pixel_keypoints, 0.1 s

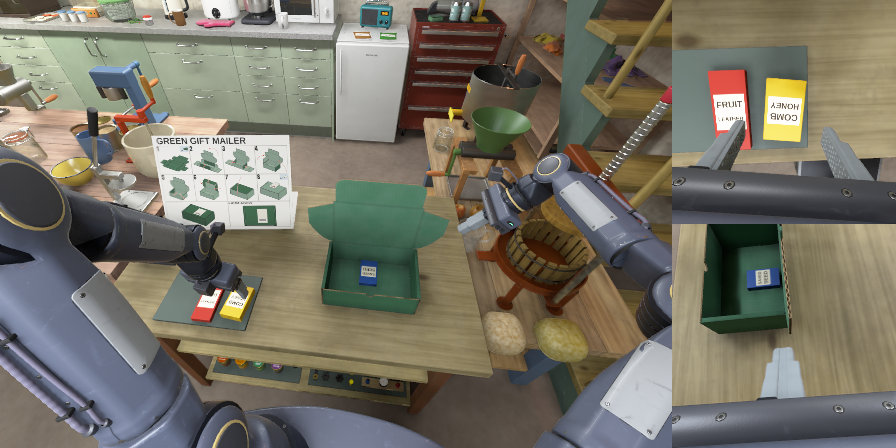R 323 11 750, -58 50 64, 13 -72 68, 0. L -264 160 724, 5 55 83, 97 17 -17, 79. Base. Head 11 47. Camera 741, 0 -69 -73

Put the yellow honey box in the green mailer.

R671467500 L372566503409603503375591501
